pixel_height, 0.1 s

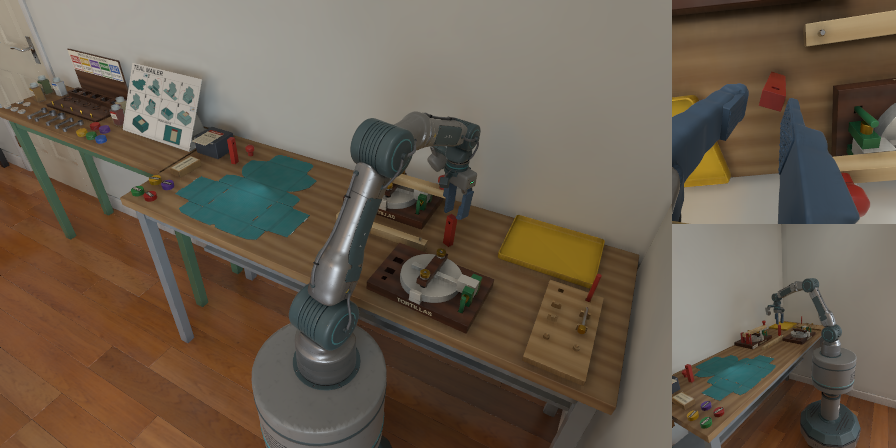R 327 857 1149, 0 100 0, -57 0 82, 37. Base. Camera 987, -1 62 78, 100 2 0

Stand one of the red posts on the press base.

R449208130500499500500 B500500500
